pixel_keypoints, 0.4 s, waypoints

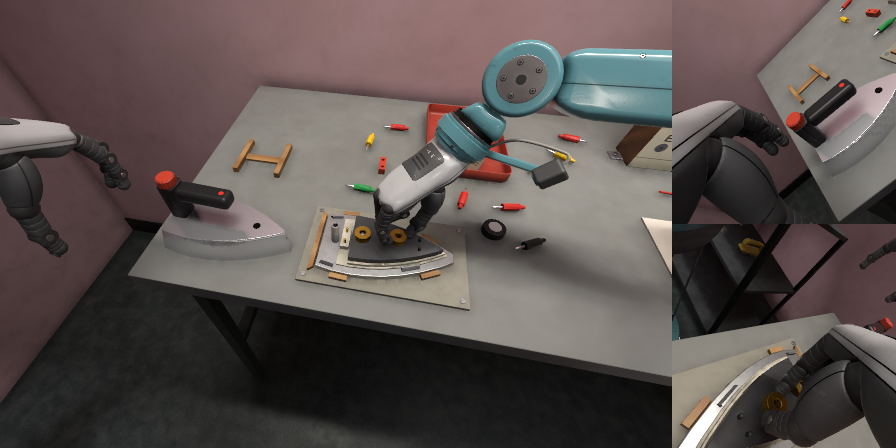R 88 15 442, 1 63 77, -96 21 -16, 8, tips 14 31 124, 15 63 125, 6 45 63. L -279 -17 356, 0 63 77, -19 76 -62, 84, tips 15 3 124, 24 -96 125, 7 -97 125. Base. Camera 1203, 0 -63 -77

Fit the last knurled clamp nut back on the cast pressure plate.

R578416503569518490556512512t503514495i503484495m500500500 L165333500217535498282428504t500501500i500499500m500500500 B500500500
